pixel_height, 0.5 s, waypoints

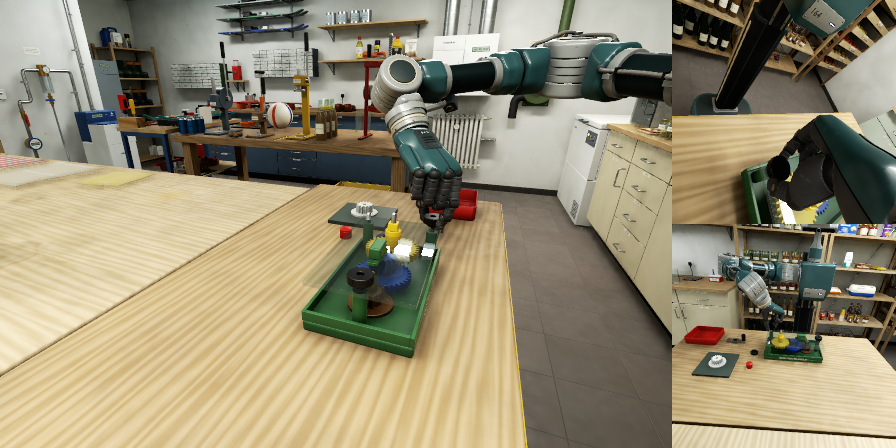R 153 198 521, -1 100 -1, 42 -1 -91, 13, tips 17 27 124, 15 66 125, 6 45 63, -10 43 56, -22 42 51. Base. Camera 290, 0 37 93, 100 1 0

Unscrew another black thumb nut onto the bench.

R432216092501373500487t500516495i502485495m500500500r500500500l501499501 B500501500
